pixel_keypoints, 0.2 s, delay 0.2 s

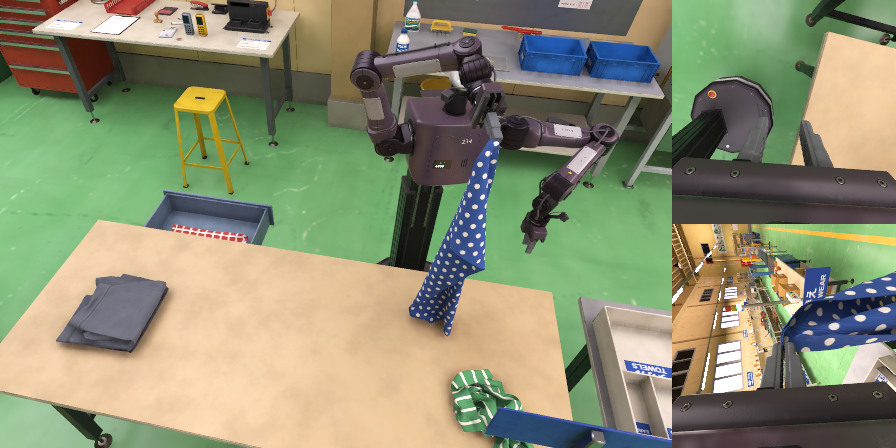R 374 -203 1059, 9 87 -48, -4 49 87, 2. L 710 81 1683, -1 74 68, -8 67 -74, 36. Base. Camera 2217, 1 -70 -72

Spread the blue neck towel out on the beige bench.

R640316502656366499651378505 L698497498690541498686525498 B500500500
